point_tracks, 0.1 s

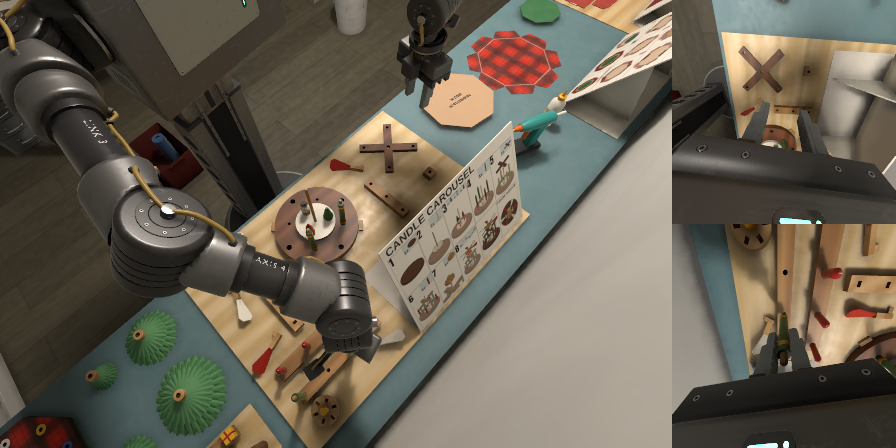R 31 241 708, 7 42 91, -85 -45 27, 16. L 183 -290 775, 7 41 91, 56 73 -38, 40. Base. Camera 877, -7 -41 -91
0: (347.5, 332.2, 0.600)
1: (357.4, 344.3, 0.704)
2: (342.3, 334.8, 0.713)
10: (424.7, 48.3, 0.666)
11: (424.8, 102.7, 0.764)
12: (407.5, 87.1, 0.786)
base: (0.000, 0.000, 0.000)

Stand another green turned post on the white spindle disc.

0: (350.3, 316.0, 0.573)
1: (356.6, 328.8, 0.679)
2: (347.8, 323.5, 0.684)
10: (424.4, 47.9, 0.666)
11: (424.5, 102.4, 0.763)
12: (407.2, 86.8, 0.786)
